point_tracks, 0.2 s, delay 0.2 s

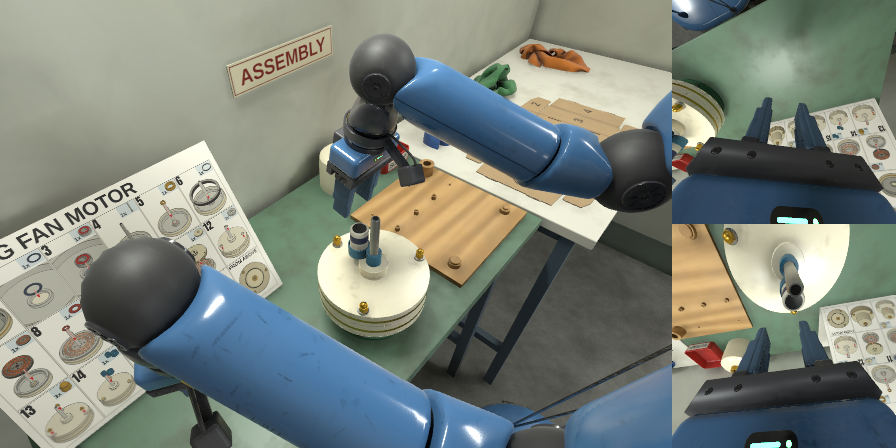R 27 -40 619, -11 60 79, -69 53 -50, 42. L -135 181 451, -1 60 80, -96 22 -17, 34. Base. Camera 618, -3 -71 -71
0: (365.4, 139.5, 0.524)
1: (365.0, 188.3, 0.635)
2: (338.8, 207.8, 0.604)
10: (187.3, 342.5, 0.355)
11: (194.3, 386.0, 0.447)
12: (241.4, 372.8, 0.456)
base: (0.000, 0.000, 0.000)

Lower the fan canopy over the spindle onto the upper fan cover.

0: (363.9, 115.3, 0.587)
1: (354.2, 156.9, 0.703)
2: (331.3, 173.5, 0.670)
10: (187.3, 342.0, 0.355)
11: (194.3, 385.7, 0.447)
12: (241.4, 372.5, 0.456)
